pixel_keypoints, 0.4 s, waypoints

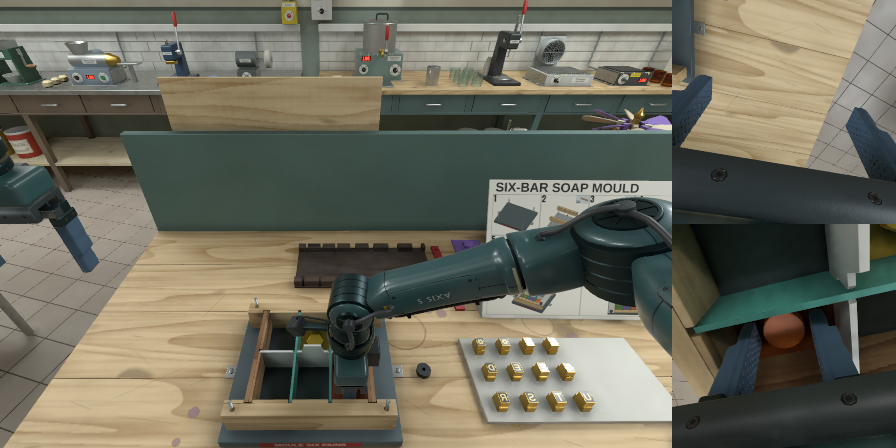R 22 274 563, 0 81 59, 0 -59 81, 41. L -371 46 409, 0 80 59, -100 0 0, 110. Base. Head 0 36. Camera 593, 0 -81 -59

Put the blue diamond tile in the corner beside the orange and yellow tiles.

R515610376514715387513663397 B500500500
